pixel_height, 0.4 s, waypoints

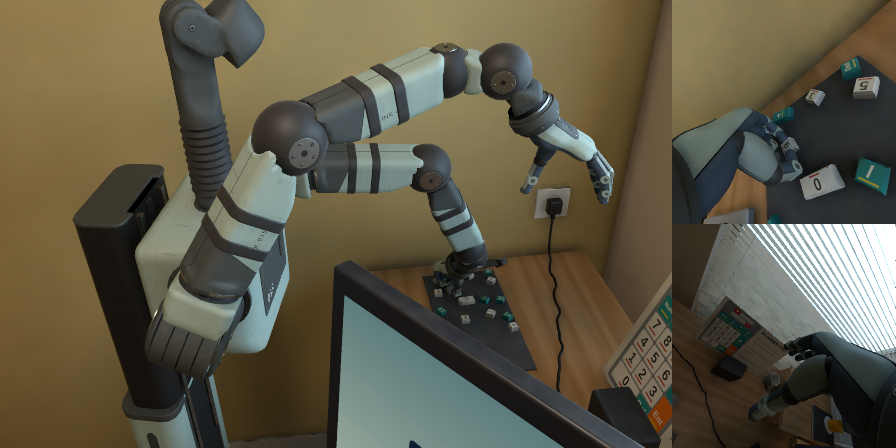R 291 501 801, 0 100 0, 99 0 -16, 81, tips 13 -10 103, 18 89 104, 3 90 105, -11 90 102. L 218 1056 1250, 1 100 0, 41 -1 -91, 7, tips 14 -25 91, 15 -52 92, 6 -37 62, -8 -34 55. Base. Camera 1065, -3 56 83, 100 6 0

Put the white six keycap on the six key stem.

R562188565500500500500 L449289011500501499493t501495497i501505497m500500496r500500497 B500500500
